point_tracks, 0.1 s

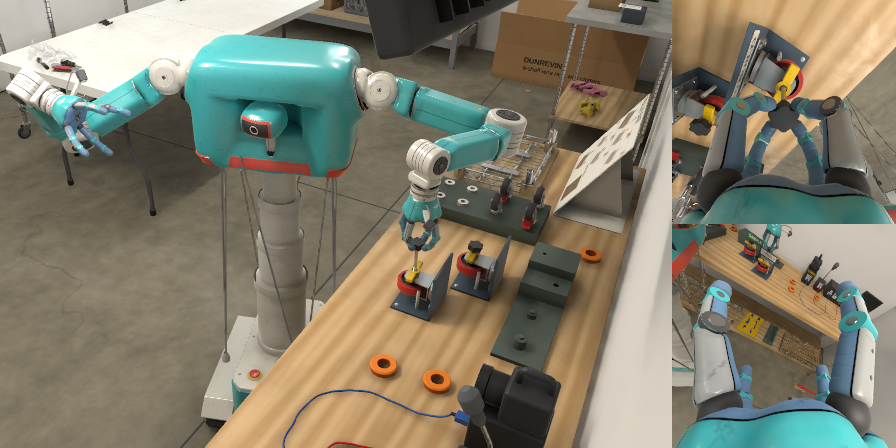R -521 -207 1460, 87 49 -9, -45 70 -55, 126, tips 0 -73 123, 72 0 123, 0 72 123, -72 0 123. L 185 42 1461, -3 83 56, -68 39 -62, 27, tips 0 20 122, 20 0 122, 0 -21 122, -20 0 122. Base. Camera 1012, 3 -83 -56
0: (60.6, 106.1, 1.470)
1: (125.1, 111.9, 1.500)
2: (83.1, 152.0, 1.419)
3: (0.000, -0.073, 0.123)
4: (0.072, 0.000, 0.123)
5: (0.000, 0.072, 0.123)
6: (-0.072, 0.000, 0.123)
10: (422.4, 196.5, 1.394)
11: (410.4, 245.9, 1.447)
12: (422.8, 237.3, 1.476)
13: (0.000, 0.020, 0.122)
14: (0.020, 0.000, 0.122)
15: (0.000, -0.021, 0.122)
16: (-0.020, 0.000, 0.122)
base: (0.000, 0.000, 0.000)

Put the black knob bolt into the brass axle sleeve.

0: (60.6, 106.1, 1.470)
1: (125.1, 111.8, 1.500)
2: (83.1, 152.0, 1.419)
10: (422.6, 198.6, 1.397)
11: (412.1, 246.5, 1.454)
12: (420.6, 240.7, 1.474)
13: (0.000, 0.003, 0.113)
14: (-0.002, 0.001, 0.110)
15: (0.000, 0.003, 0.109)
16: (0.004, 0.001, 0.109)
